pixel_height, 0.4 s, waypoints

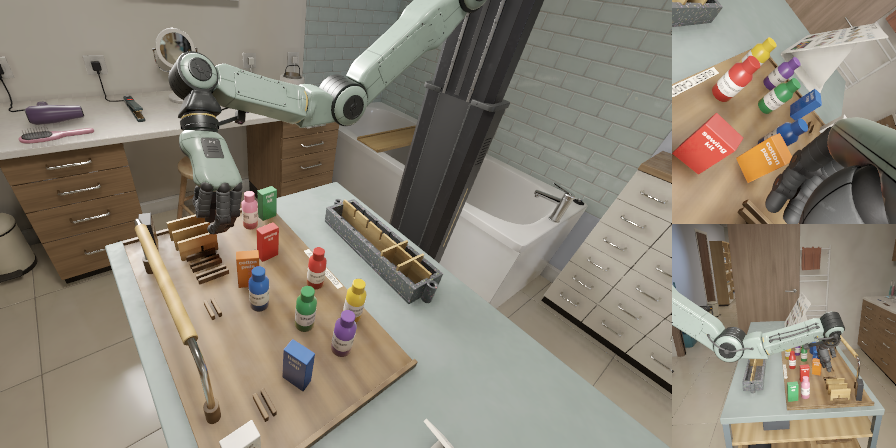R -188 419 524, -18 97 -15, 61 -1 -79, 17, tips 19 38 149, 31 74 150, 9 75 150, -14 48 79. Base. Camera 527, 7 61 79, 99 -12 0

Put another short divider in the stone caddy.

R186226090501502501499t500500500i500500500m500501500r500500499 B500500500
